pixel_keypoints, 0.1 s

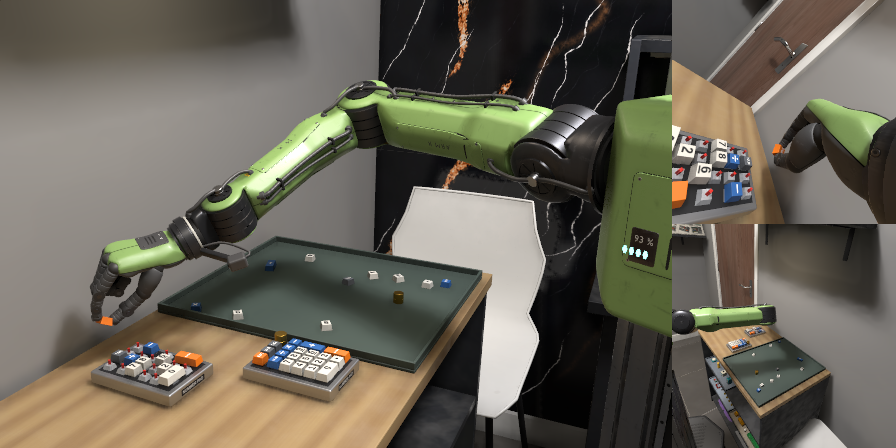R -321 127 952, -51 84 19, -70 -28 -66, 3, tips 15 34 124, 16 60 125, 7 44 66, -10 41 59. Base. Camera 500, 1 -95 -31

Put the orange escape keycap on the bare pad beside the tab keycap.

R308532486279639492267638494t501507498i501494498m500500500r500500500 B500500500
